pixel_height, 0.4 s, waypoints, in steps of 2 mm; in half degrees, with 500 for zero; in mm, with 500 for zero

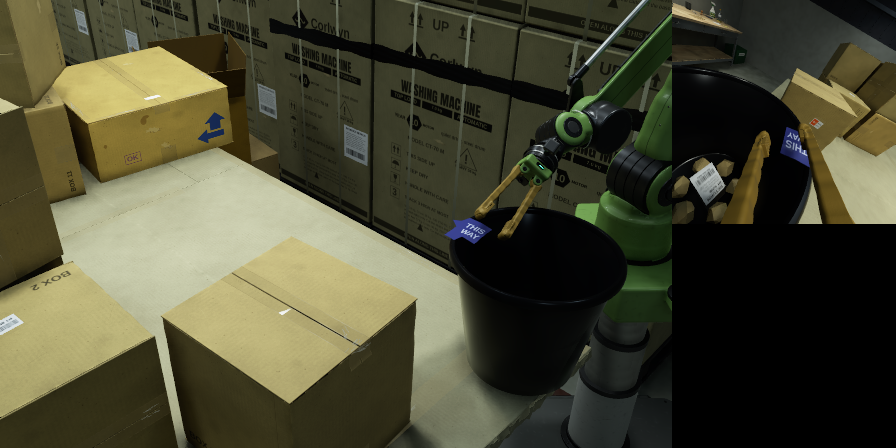R 286 702 1102, -62 36 -70, -73 -59 34, 43. Camera 1912, -1 54 84, 100 2 0

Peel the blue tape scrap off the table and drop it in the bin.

R486225597500500500500
